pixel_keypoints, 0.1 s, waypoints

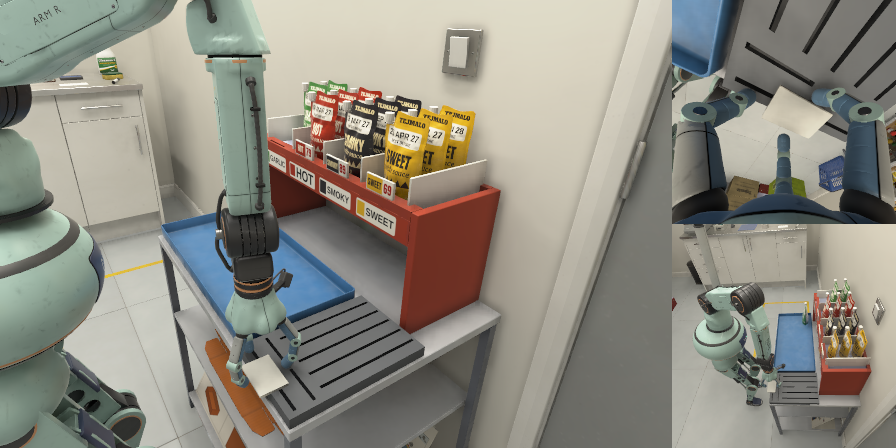R -131 234 722, -2 90 44, 56 38 -74, 72, tips 0 -44 147, 38 22 147, -38 22 147. Base. Camera 571, 2 -90 -44

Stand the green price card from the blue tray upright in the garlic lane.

R419621504413684501435730506t500500500i500500500m500500500 B500500500
